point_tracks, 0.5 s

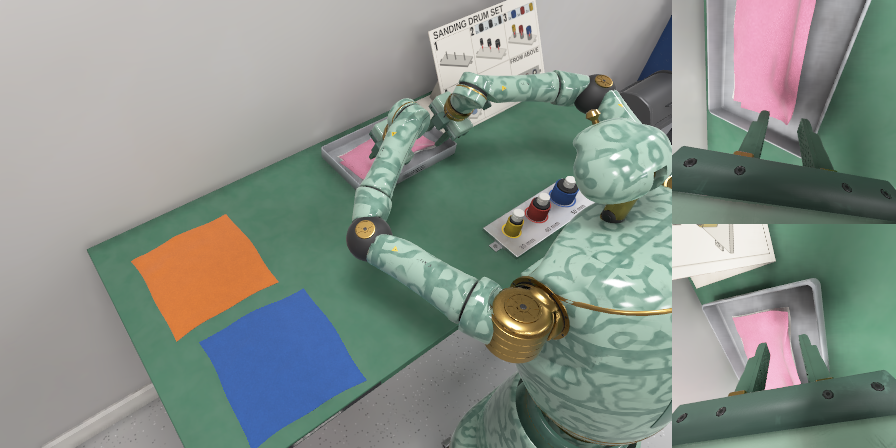R 266 -240 1366, -25 33 91, 52 84 -17, 38. L 110 -157 1295, -23 33 91, 53 83 -17, 37. Base. Camera 958, 0 -65 -76
0: (454.2, 109.9, 1.256)
1: (427.8, 125.2, 1.370)
2: (439.6, 142.4, 1.361)
10: (394.0, 138.6, 1.185)
11: (384.0, 170.4, 1.290)
12: (372.0, 152.4, 1.300)
base: (0.000, 0.000, 0.000)

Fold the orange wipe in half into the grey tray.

0: (444.3, 92.8, 1.258)
1: (425.9, 121.5, 1.369)
2: (441.1, 135.3, 1.342)
10: (383.6, 120.2, 1.187)
11: (384.8, 163.2, 1.271)
12: (369.9, 148.0, 1.298)
